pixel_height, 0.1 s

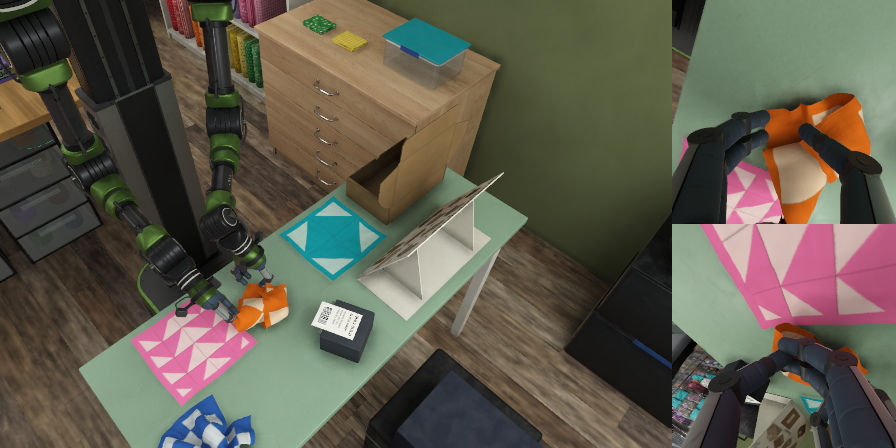R -244 1134 627, 50 86 -8, -48 35 80, 0, tips 0 -1 140, 12 2 143, -12 4 144. L -205 1159 755, 0 100 0, 94 0 -34, 30, tips 0 24 145, 12 -23 147, -12 -23 147. Base. Camera 1204, 2 77 64, 100 -2 0

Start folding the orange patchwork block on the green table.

R231316070503501497500t500518488i500486492m500483491 L254280045500480500501t500500500i500501500m500500500 B500500500
